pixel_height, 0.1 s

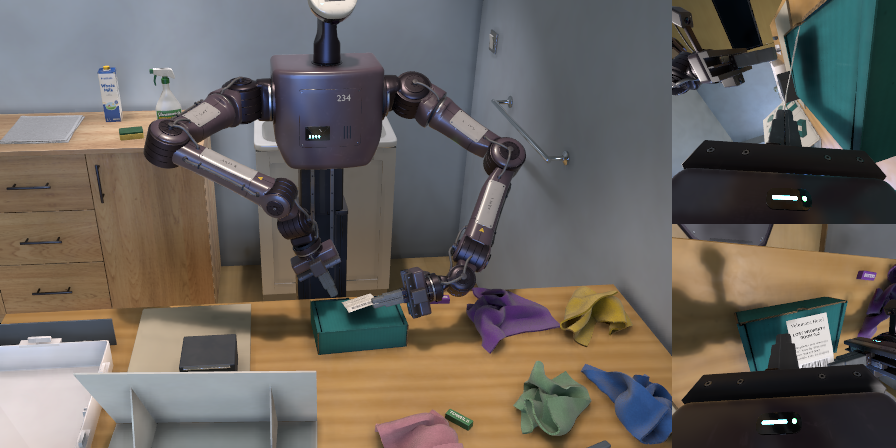R -2 958 1427, 42 91 1, 89 -42 17, 0. L 105 949 1364, -96 16 -21, 22 93 -30, 0. Base. Camera 1067, 0 48 88, 100 -1 0

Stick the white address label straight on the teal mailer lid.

R345290102496500499501 L376307104500500500500
